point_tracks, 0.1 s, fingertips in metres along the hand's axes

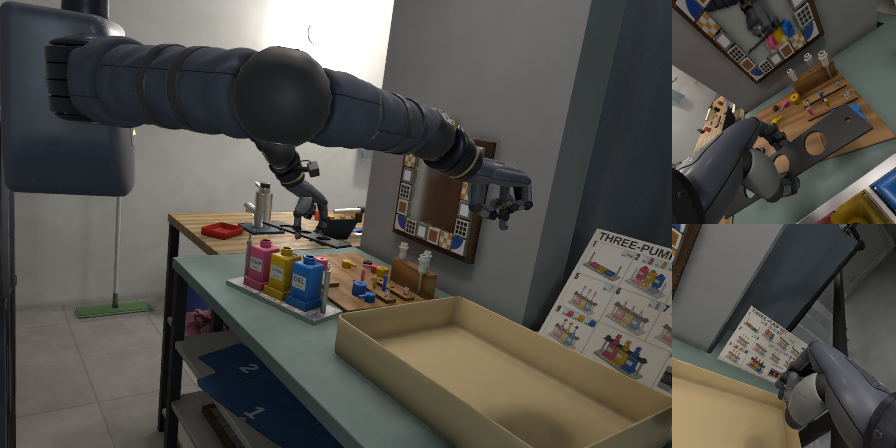R 274 0 886, 28 88 37, 89 -39 25, 0, tips 21 44 80, 18 47 124, 6 44 75, -10 40 66, -22 39 60. L -66 21 1305, -12 97 22, -72 6 -69, 45, tips 15 -16 124, 24 -76 125, 6 -76 125, -10 -42 56, -22 -42 51. Base. Camera 456, 12 -97 -22
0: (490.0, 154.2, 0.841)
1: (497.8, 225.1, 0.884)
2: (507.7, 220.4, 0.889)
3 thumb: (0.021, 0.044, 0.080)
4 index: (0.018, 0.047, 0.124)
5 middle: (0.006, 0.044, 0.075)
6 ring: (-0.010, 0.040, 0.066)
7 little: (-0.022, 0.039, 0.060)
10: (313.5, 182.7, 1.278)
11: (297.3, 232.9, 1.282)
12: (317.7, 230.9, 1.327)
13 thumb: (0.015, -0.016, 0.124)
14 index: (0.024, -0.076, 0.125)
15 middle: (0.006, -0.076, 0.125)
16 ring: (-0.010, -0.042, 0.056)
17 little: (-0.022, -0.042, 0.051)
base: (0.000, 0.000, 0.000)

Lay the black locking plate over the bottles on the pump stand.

0: (490.3, 153.9, 0.841)
1: (498.1, 224.8, 0.884)
2: (508.0, 220.1, 0.889)
4 index: (0.018, 0.048, 0.125)
7 little: (-0.023, 0.038, 0.060)
10: (307.2, 178.7, 1.227)
11: (293.4, 230.9, 1.235)
12: (309.0, 229.0, 1.271)
13 thumb: (0.016, -0.029, 0.122)
14 index: (0.023, -0.068, 0.124)
15 middle: (0.006, -0.070, 0.124)
16 ring: (-0.010, -0.042, 0.057)
